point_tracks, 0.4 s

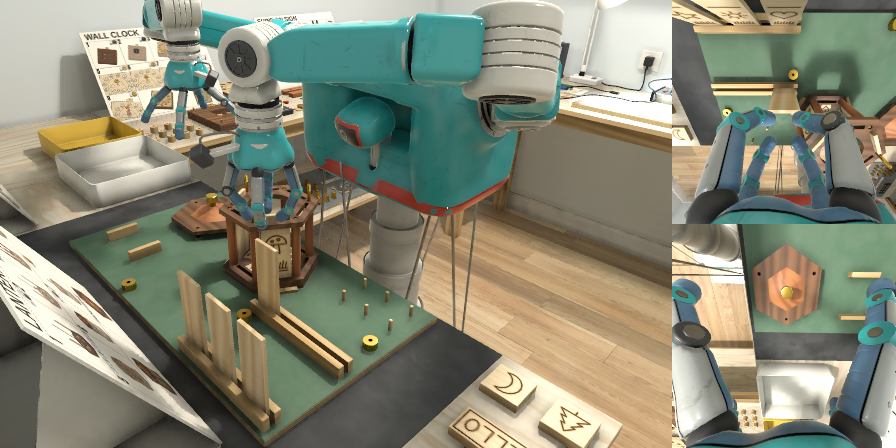R -282 -196 1010, -2 87 49, -100 -2 0, 126, tips 0 -94 108, 94 0 109, 0 92 111, -94 0 109. L -100 -15 713, -2 88 48, -100 -3 0, 30, tips 0 22 123, 21 0 123, 0 -22 123, -22 0 123. Base. Camera 524, 2 -88 -48
0: (184.5, 61.3, 0.952)
1: (229.2, 124.5, 1.010)
2: (155.1, 123.1, 1.010)
3: (0.000, -0.094, 0.108)
4: (0.094, 0.000, 0.109)
5: (0.000, 0.092, 0.111)
6: (-0.094, 0.000, 0.109)
10: (258.9, 128.7, 0.655)
11: (245.2, 211.5, 0.713)
12: (281.3, 212.4, 0.713)
13: (0.000, 0.022, 0.123)
14: (0.021, 0.000, 0.123)
15: (0.000, -0.022, 0.123)
16: (-0.022, 0.000, 0.123)
base: (0.000, 0.000, 0.000)

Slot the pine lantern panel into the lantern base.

0: (184.4, 61.3, 0.952)
1: (229.2, 124.5, 1.011)
2: (155.1, 123.1, 1.010)
4: (0.095, 0.000, 0.109)
5: (0.000, 0.094, 0.109)
6: (-0.095, 0.000, 0.109)
10: (258.9, 134.0, 0.659)
11: (245.3, 215.9, 0.717)
12: (281.5, 216.9, 0.716)
13: (0.000, 0.022, 0.122)
14: (0.022, 0.000, 0.123)
15: (0.000, -0.023, 0.123)
